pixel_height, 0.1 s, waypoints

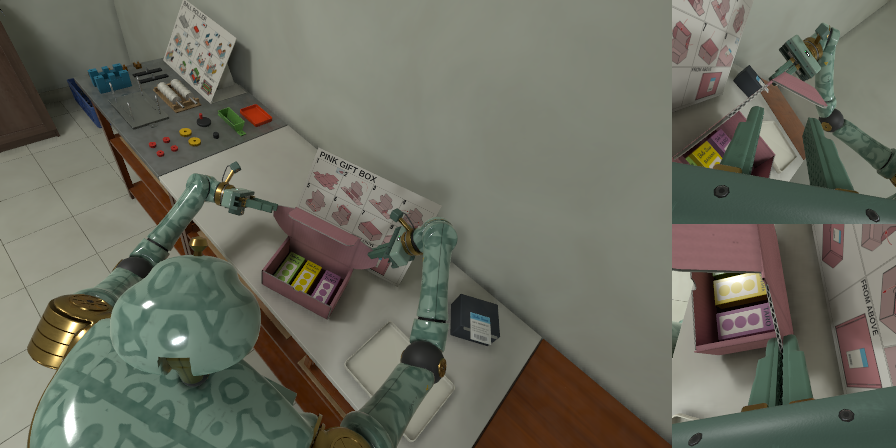R 240 790 564, -54 80 24, 41 1 91, 2. L -56 763 668, 96 -5 -26, -23 -64 -73, 36. Base. Camera 981, 13 76 63, 99 -17 0

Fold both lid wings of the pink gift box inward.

R373252192499500500498 L263203211533517524500 B500500500
